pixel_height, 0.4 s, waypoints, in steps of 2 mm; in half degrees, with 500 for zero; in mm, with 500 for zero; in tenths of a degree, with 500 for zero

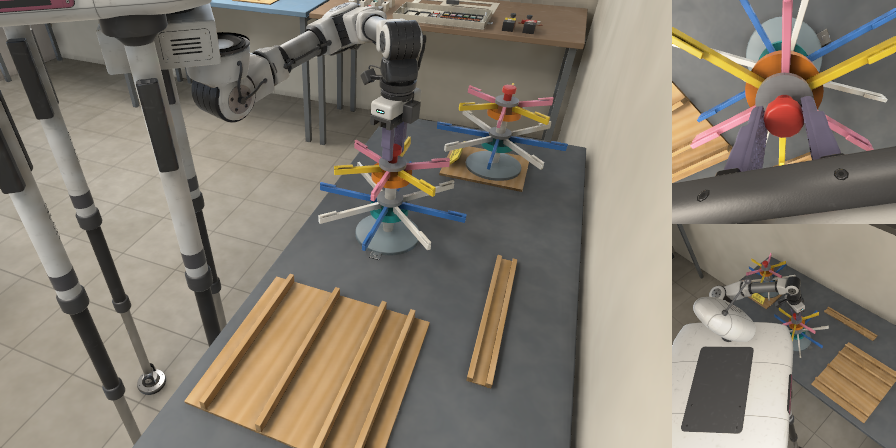R 115 514 917, 0 100 0, 62 0 78, 33. Base. Camera 1538, 0 61 79, 100 1 0

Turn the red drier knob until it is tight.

R392149512500515500523 B500500500
